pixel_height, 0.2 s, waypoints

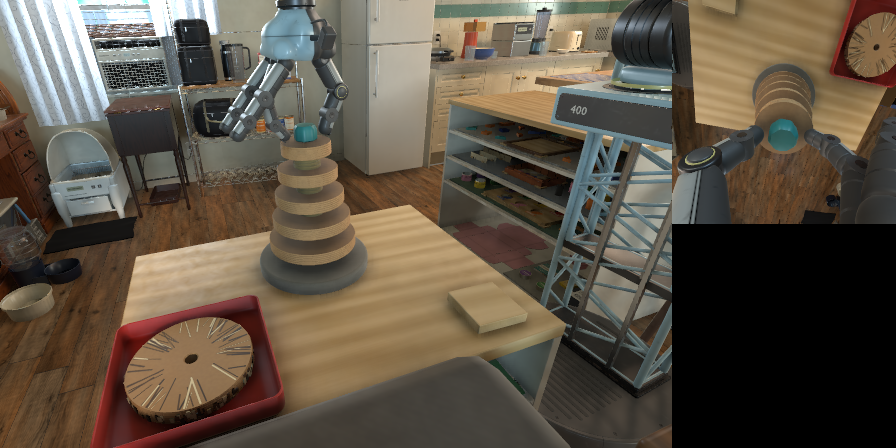R -59 149 655, 0 100 0, -88 0 -47, 54, tips 0 -39 175, 30 123 158, 0 38 178, -30 124 157. Base. Camera 431, -1 46 89, 100 3 0

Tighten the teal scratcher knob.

R303125282499453500501t500500500i500502498m500500500r500500500 B500500500
